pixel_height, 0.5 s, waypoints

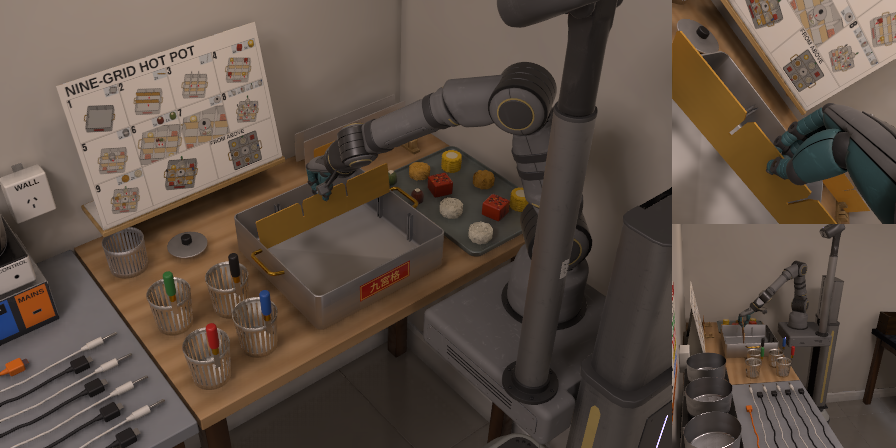R -58 967 1307, 4 99 13, -61 -8 78, 0, tips 12 34 104, 19 45 105, 5 43 106. Base. Camera 1109, -2 62 78, 100 3 0

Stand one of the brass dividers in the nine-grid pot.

R318190143498488500500t499514494i499495497m500492495 B500500500
